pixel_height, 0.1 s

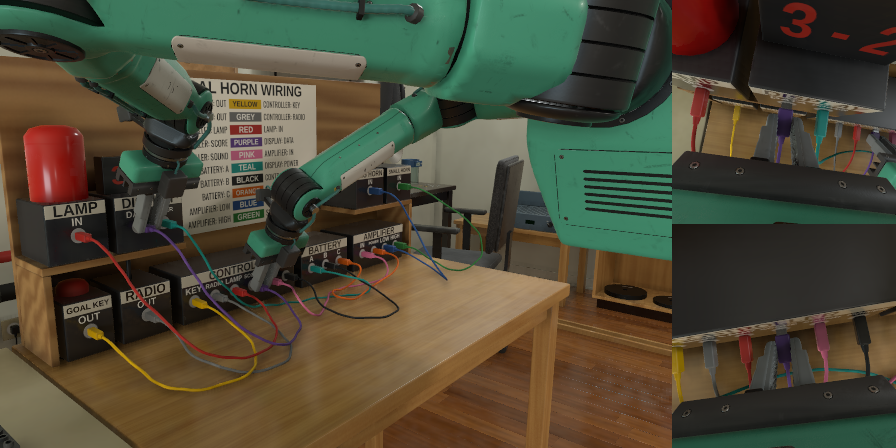R -144 308 1009, -37 87 34, 67 -1 74, 16. L -294 158 839, -37 87 33, 66 0 75, 16. Base. Camera 359, 0 19 98, 100 0 0

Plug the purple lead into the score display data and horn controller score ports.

R259281050500500501484 L145221200501500500484 B500500500
